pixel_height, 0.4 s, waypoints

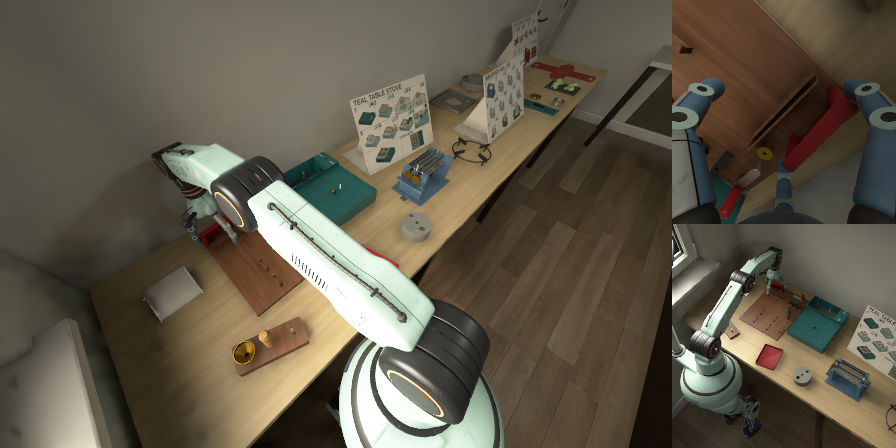R -365 635 489, 16 98 -13, -79 21 58, 130, tips 0 -73 147, 63 36 147, -63 36 147. Base. Camera 700, 0 78 63, 100 0 0

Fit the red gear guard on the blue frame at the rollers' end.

R221230065500500500474t500506501i492495501m508495501 B500500500
